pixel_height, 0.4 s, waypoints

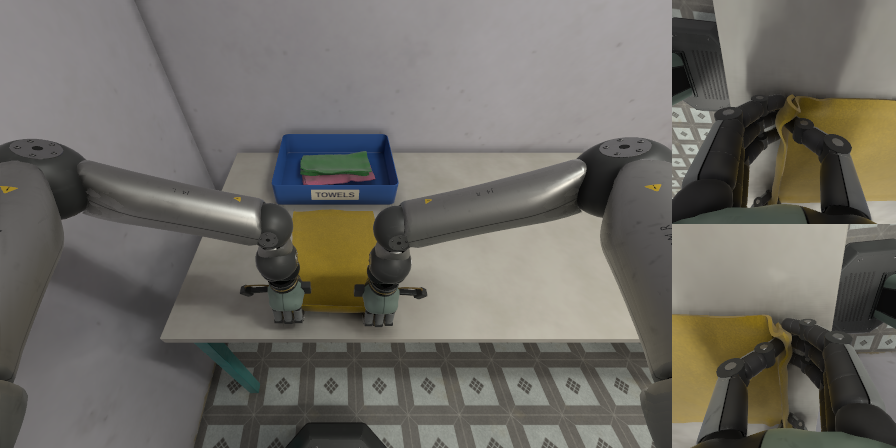R 96 650 291, 0 100 5, 1 5 -100, 3, tips 0 -7 142, 23 7 145, 0 14 147, -23 9 146. L -108 650 298, 0 100 5, -1 -5 100, 3, tips 0 8 142, 23 -7 144, 0 -13 146, -23 -8 145. Base. Head 0 48. Camera 672, 0 75 67, 100 0 0

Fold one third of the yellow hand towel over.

R375314042499500500497t500506497i500498499m500491497r500497499 L290310042500500500497t500493497i500501499m500507497r500502499 B501500500 E500502
